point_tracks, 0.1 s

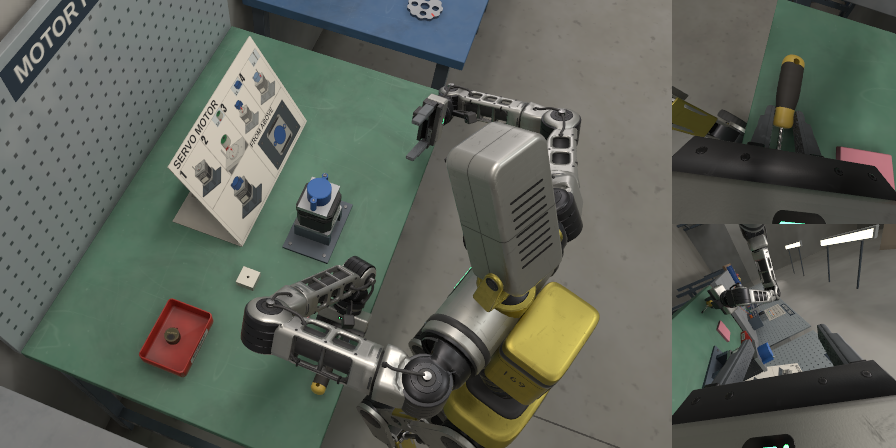R 183 -198 1521, -52 56 -65, 6 -73 -68, 89. L -10 295 1469, -28 91 31, -93 -34 15, 26. Base. Camera 1442, 4 -49 -87
0: (435.3, 114.6, 1.599)
1: (410.5, 156.7, 1.558)
2: (417.1, 118.0, 1.484)
10: (345.7, 308.1, 1.432)
11: (321.0, 350.7, 1.473)
12: (340.1, 358.3, 1.466)
base: (0.000, 0.000, 0.000)

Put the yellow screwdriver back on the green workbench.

0: (434.9, 114.6, 1.599)
1: (410.2, 156.8, 1.558)
2: (416.7, 118.1, 1.484)
10: (345.5, 308.6, 1.433)
11: (326.4, 353.2, 1.473)
12: (334.7, 356.5, 1.469)
